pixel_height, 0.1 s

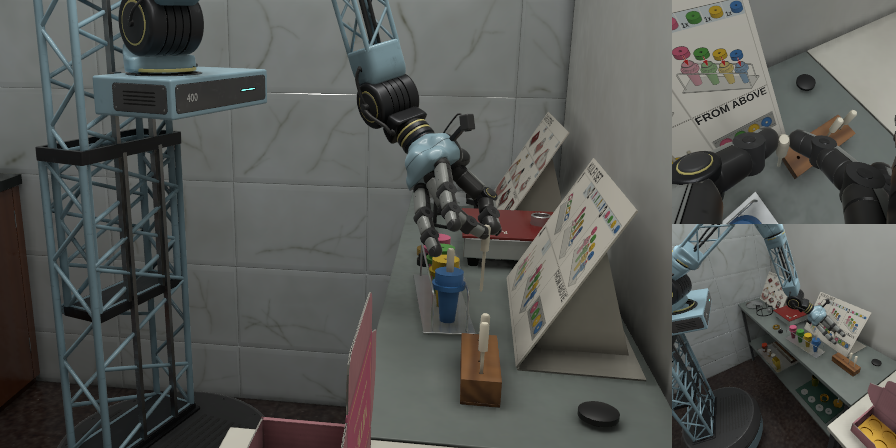R 234 313 1120, 52 64 -57, -72 -4 -70, 7, tips 0 -17 176, 30 107 171, 0 14 178, -30 100 174. Camera 527, 0 27 96, 100 0 0

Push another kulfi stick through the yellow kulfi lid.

R480210223500497500493t500508497i500500500m500487495r500495502
